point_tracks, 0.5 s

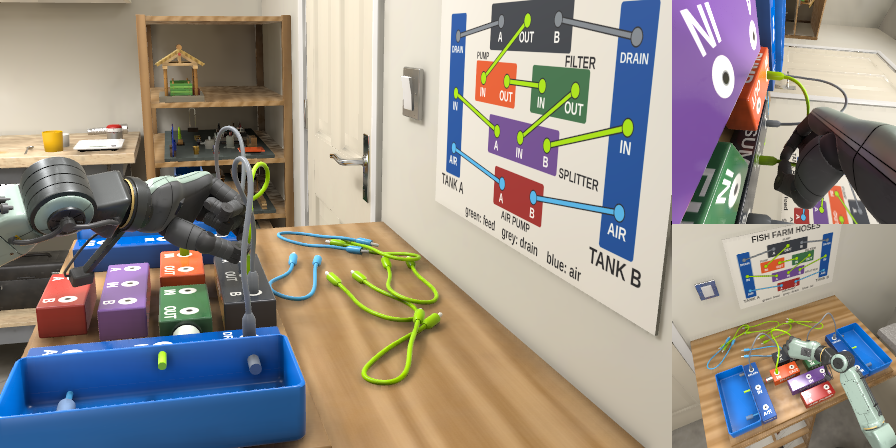R -112 30 966, 87 46 20, 5 -48 88, 0, tips 21 46 130, 25 64 132, 9 54 76, -14 51 67. Base. Camera 371, 0 -97 -25
0: (169.0, 204.2, 0.943)
1: (250.0, 249.6, 0.957)
2: (252.3, 242.0, 0.975)
3: (0.021, 0.046, 0.130)
4: (0.025, 0.064, 0.132)
5: (0.009, 0.054, 0.076)
6: (-0.014, 0.051, 0.067)
base: (0.000, 0.000, 0.000)

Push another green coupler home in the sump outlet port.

0: (169.1, 205.7, 0.943)
1: (249.7, 252.3, 0.955)
2: (252.7, 242.4, 0.978)
3: (0.022, 0.038, 0.129)
4: (0.023, 0.075, 0.131)
5: (0.008, 0.053, 0.085)
6: (-0.013, 0.048, 0.079)
